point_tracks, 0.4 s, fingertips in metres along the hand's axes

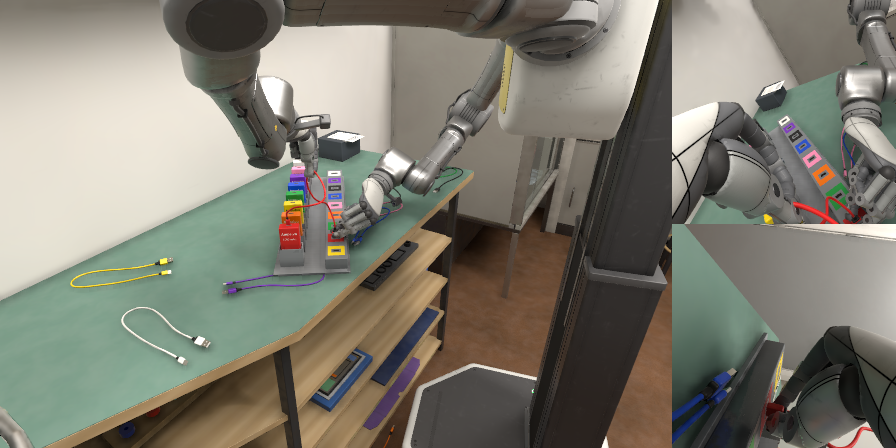R 3 17 1014, -84 54 9, 15 39 -91, 0, tips 17 41 134, 17 61 136, 7 49 68, -11 47 60. L -49 -112 916, 17 76 63, -10 65 -76, 0, tips 19 -45 123, 20 -54 123, 7 -49 68, -11 -46 60. Base. Camera 1373, -4 -88 -48
0: (379.4, 202.5, 1.003)
1: (335.4, 228.5, 1.023)
2: (336.8, 232.0, 1.005)
3 thumb: (0.017, 0.041, 0.134)
4 index: (0.017, 0.061, 0.136)
5 middle: (0.007, 0.049, 0.068)
6 ring: (-0.011, 0.047, 0.060)
10: (299.5, 118.7, 0.841)
11: (311.3, 173.0, 0.908)
12: (312.6, 167.7, 0.924)
13 thumb: (0.019, -0.045, 0.123)
14 index: (0.020, -0.054, 0.123)
15 middle: (0.007, -0.049, 0.068)
16 ring: (-0.011, -0.046, 0.060)
base: (0.000, 0.000, 0.000)

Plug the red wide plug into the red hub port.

0: (378.8, 203.0, 1.003)
1: (334.7, 228.7, 1.025)
2: (336.3, 233.0, 1.002)
3 thumb: (0.016, 0.034, 0.134)
4 index: (0.016, 0.067, 0.136)
5 middle: (0.007, 0.049, 0.070)
6 ring: (-0.011, 0.046, 0.062)
10: (299.2, 118.7, 0.841)
11: (311.0, 173.0, 0.908)
12: (312.3, 167.8, 0.923)
13 thumb: (0.023, -0.077, 0.103)
14 index: (0.027, -0.026, 0.099)
